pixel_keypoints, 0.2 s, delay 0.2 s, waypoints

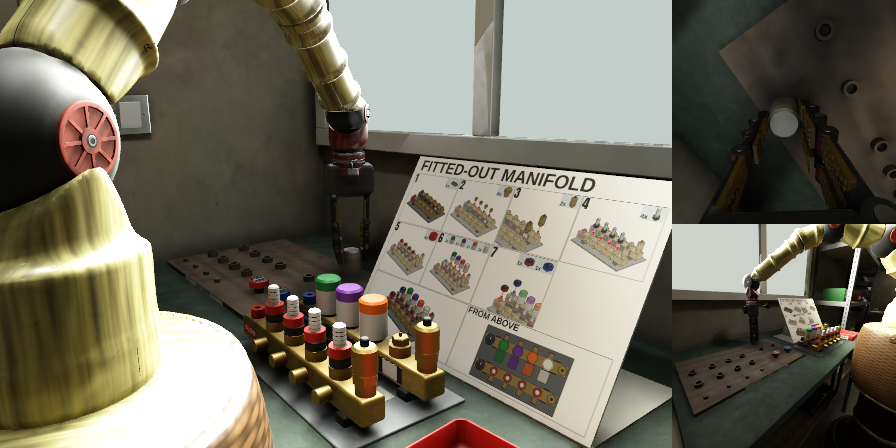R 31 56 1123, 3 98 22, -100 5 -8, 36. Base. Camera 1215, -3 -97 -22

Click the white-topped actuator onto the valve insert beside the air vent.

R510428478523515479500517479 B500500500
